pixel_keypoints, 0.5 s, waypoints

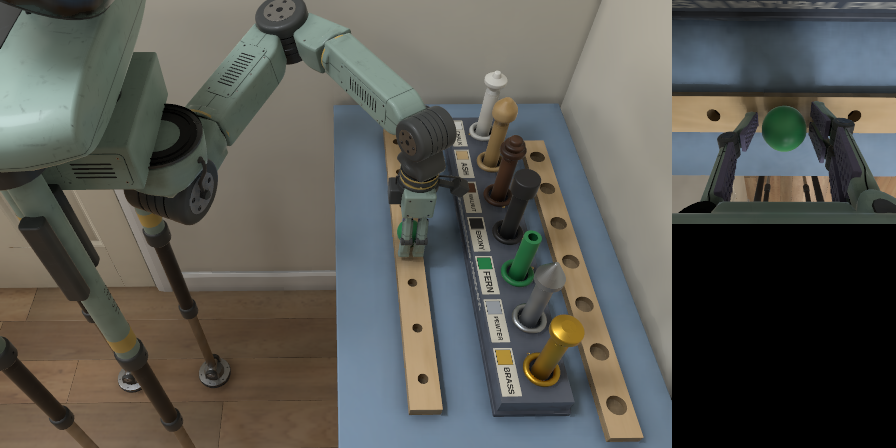R 135 17 1076, 0 62 78, 2 78 -62, 61. Base. Camera 901, 0 -62 -78

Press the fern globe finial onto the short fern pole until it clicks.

R579446501571496492573528509 B500500500
